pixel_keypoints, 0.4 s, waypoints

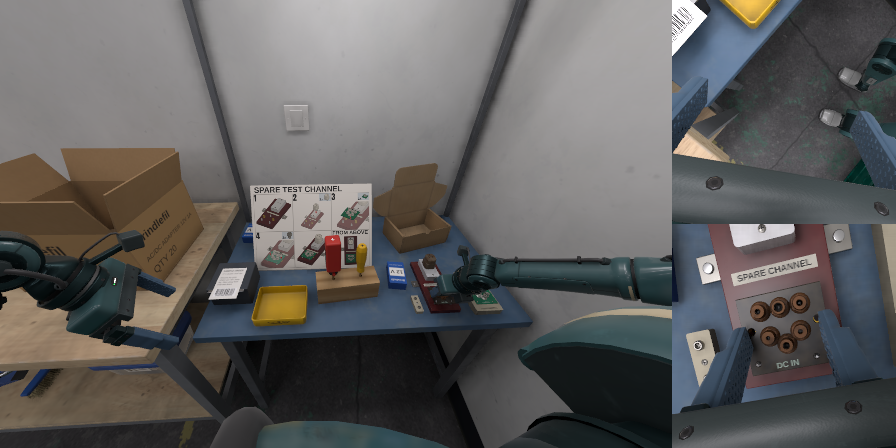R 326 209 679, -2 49 87, 100 -3 4, 52. L -306 163 406, 38 58 72, 53 50 -69, 110. Camera 1413, 0 -81 -59

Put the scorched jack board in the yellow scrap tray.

R626585500602601502609600499
